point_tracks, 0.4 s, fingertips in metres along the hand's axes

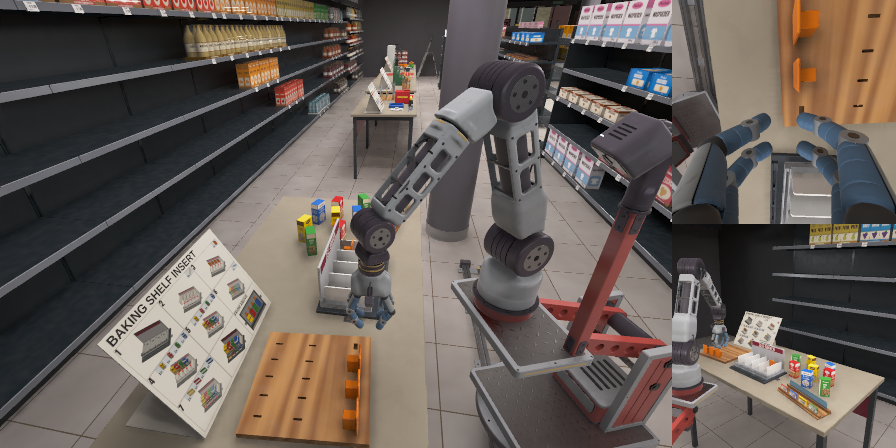R 84 231 850, 3 87 49, -99 -3 12, 28, tips 19 -22 147, 18 22 147, -18 23 146, -18 -22 146. Base. Camera 747, -4 -87 -49
0: (370.1, 278.3, 0.791)
1: (378.9, 317.5, 0.847)
2: (359.4, 316.3, 0.853)
3 thumb: (0.019, -0.022, 0.147)
4 index: (0.018, 0.022, 0.147)
5 middle: (-0.018, 0.023, 0.146)
6 ring: (-0.018, -0.022, 0.146)
base: (0.000, 0.000, 0.000)

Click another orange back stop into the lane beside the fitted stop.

0: (359.8, 297.7, 0.748)
1: (370.1, 337.8, 0.803)
2: (349.6, 336.7, 0.808)
5 middle: (-0.018, 0.022, 0.146)
